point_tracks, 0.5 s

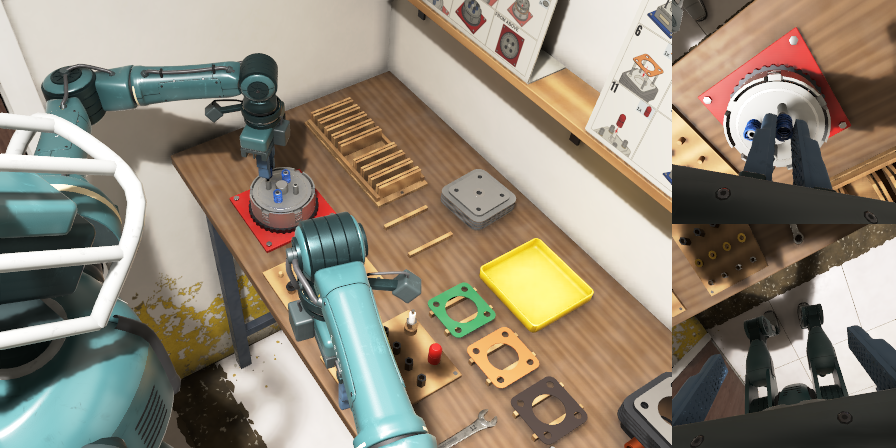R -5 160 870, 0 66 75, 32 71 -63, 110. L -129 -106 1339, -1 64 77, 26 -74 62, 15. Base. Camera 1047, 0 -66 -75
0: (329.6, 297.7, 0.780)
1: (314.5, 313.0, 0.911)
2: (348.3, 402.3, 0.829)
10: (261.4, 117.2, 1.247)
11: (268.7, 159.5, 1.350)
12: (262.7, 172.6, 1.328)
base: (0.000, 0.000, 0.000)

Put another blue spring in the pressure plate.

0: (329.3, 297.4, 0.780)
1: (314.3, 312.7, 0.911)
2: (348.1, 402.0, 0.829)
10: (261.4, 118.8, 1.249)
11: (267.7, 163.6, 1.347)
12: (264.3, 171.1, 1.335)
